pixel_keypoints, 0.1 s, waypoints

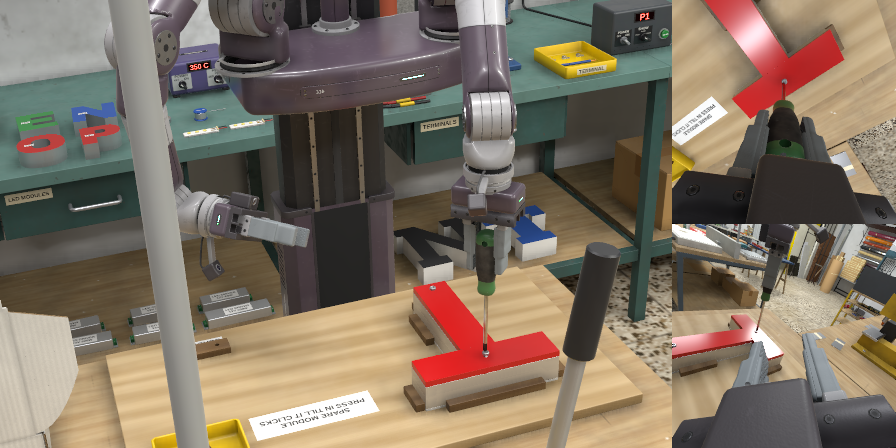R -64 19 1595, 91 21 -36, -36 -5 -93, 38. L 220 54 1517, 5 89 44, 88 16 -44, 32. Base. Camera 1854, -5 -89 -46

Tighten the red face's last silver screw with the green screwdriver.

R390491500465518500450516500 L650447502656560507642557498 B500500500
